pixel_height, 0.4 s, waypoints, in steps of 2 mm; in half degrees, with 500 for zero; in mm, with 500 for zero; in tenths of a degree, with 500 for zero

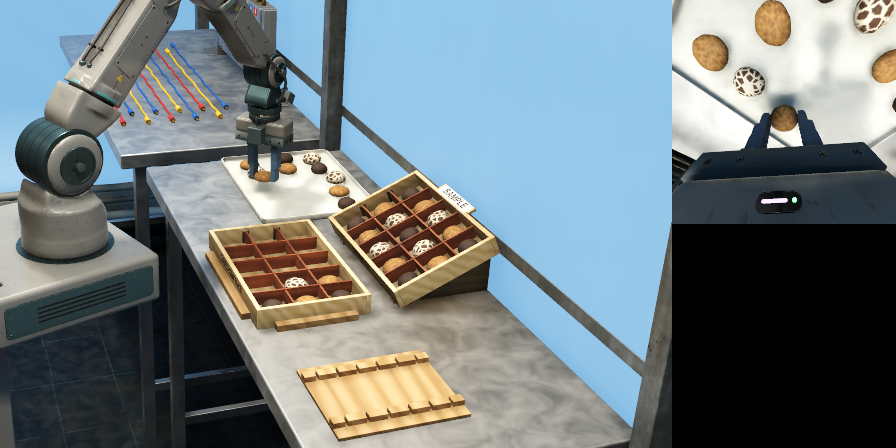R -116 807 2038, 1 100 0, 91 -1 -42, 38. Base. Camera 1706, 2 41 91, 100 -4 0

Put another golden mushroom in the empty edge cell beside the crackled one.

R263167467500500500499 B500500500
